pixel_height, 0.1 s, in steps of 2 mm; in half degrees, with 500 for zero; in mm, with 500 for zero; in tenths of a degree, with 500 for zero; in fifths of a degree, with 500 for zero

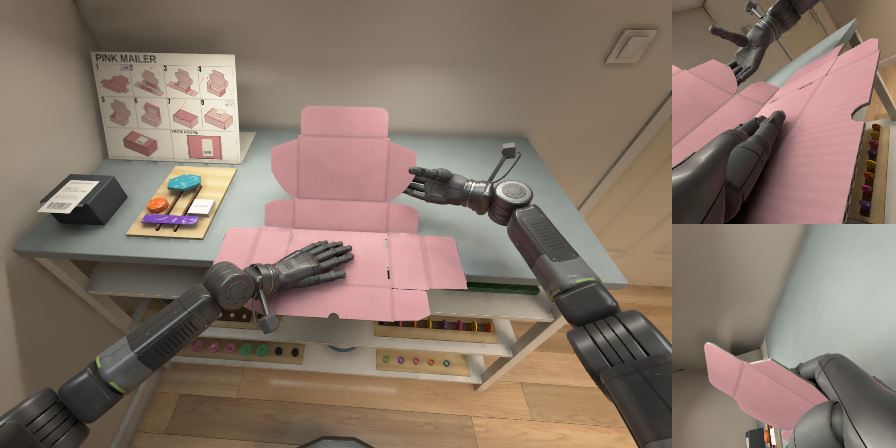R 151 403 550, -96 -28 4, -13 56 82, 96, tips 15 -12 123, 21 103 125, 4 106 125, -13 107 122, -28 104 102. L -38 600 374, 35 92 19, -74 40 -54, 30, tips 56 -104 74, 27 -144 97, 4 -154 101, -18 -146 96, -40 -123 85. Base. Head 2 45. Camera 1409, 0 72 69, 100 0 0

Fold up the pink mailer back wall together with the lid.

R405172509518496494500t500500500i500502500m500500500r500500500l500500500 L318290397494500505485t499500500i499504505m500508508r501509509l501504504 B500500500 E499499
